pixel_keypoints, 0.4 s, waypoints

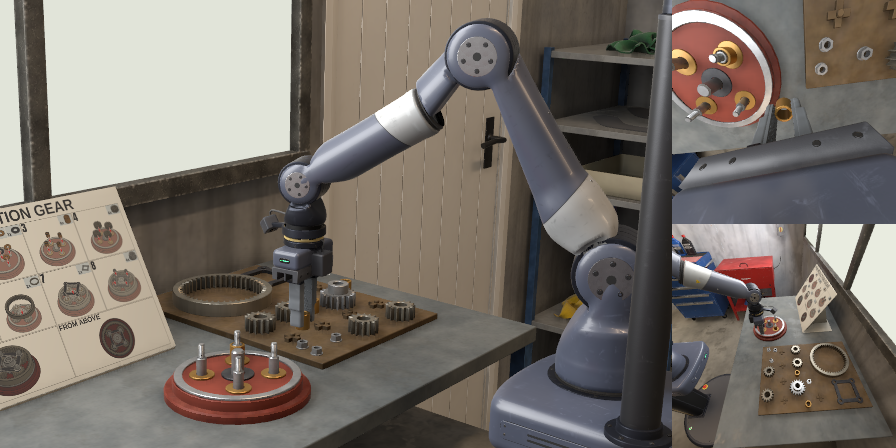R -54 148 1703, -2 97 25, 49 -21 85, 23. Base. Camera 673, 2 -97 -25

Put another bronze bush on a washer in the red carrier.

R439528461435641467442636456 B500500500
